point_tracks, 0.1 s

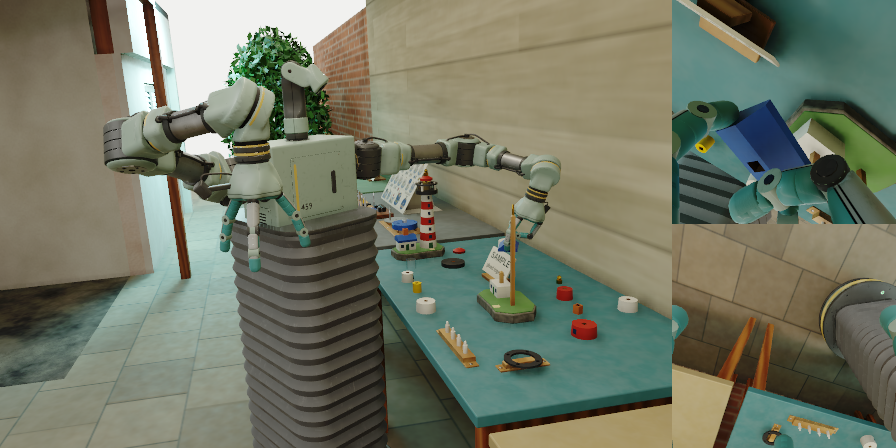R -126 42 941, 7 97 23, 0 -24 97, 142, tips 0 -82 147, 71 41 147, -71 41 147. L 543 62 1668, -25 91 34, 90 35 -26, 64, tips 0 -26 107, 42 -20 148, -42 -20 147. Base. Camera 643, -7 -97 -23
0: (253.7, 178.1, 0.912)
1: (254.0, 262.3, 0.862)
2: (266.6, 235.6, 1.019)
3: (0.000, -0.082, 0.147)
4: (0.071, 0.041, 0.147)
5: (-0.071, 0.041, 0.147)
10: (529.7, 207.3, 1.627)
11: (528.8, 248.7, 1.657)
12: (501.3, 238.7, 1.679)
13: (0.000, -0.026, 0.107)
14: (0.042, -0.020, 0.148)
15: (-0.042, -0.020, 0.147)
base: (0.000, 0.000, 0.000)

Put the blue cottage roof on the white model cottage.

0: (253.8, 178.1, 0.912)
1: (254.0, 262.3, 0.862)
2: (266.7, 235.6, 1.019)
10: (525.3, 211.3, 1.593)
11: (521.9, 252.9, 1.623)
12: (499.1, 246.0, 1.624)
13: (0.000, -0.026, 0.108)
14: (0.025, -0.017, 0.146)
15: (-0.025, -0.017, 0.145)
